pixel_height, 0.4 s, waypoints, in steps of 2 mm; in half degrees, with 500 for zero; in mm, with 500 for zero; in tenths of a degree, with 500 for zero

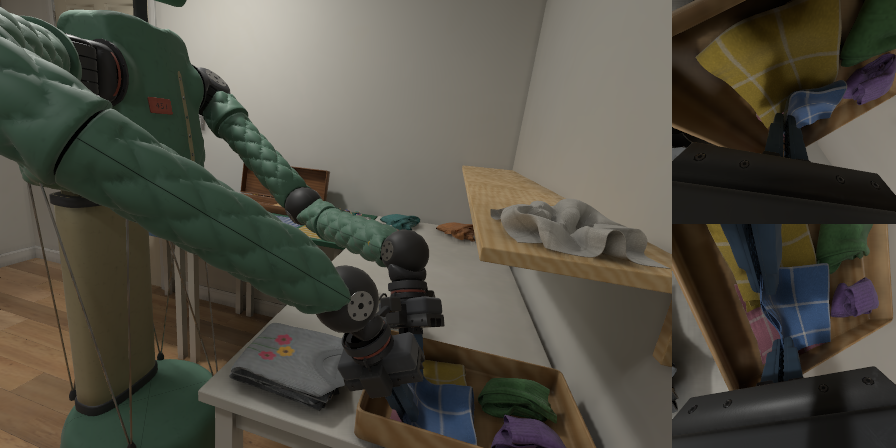R 138 393 442, 52 85 3, 81 -48 -33, 3. L 162 384 520, 8 83 -55, 58 -49 -66, 4. Base. Camera 1213, 2 25 97, 100 -8 0

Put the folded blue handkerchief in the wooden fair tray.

R404411408500500501497 L410373412500500500502 B500500500
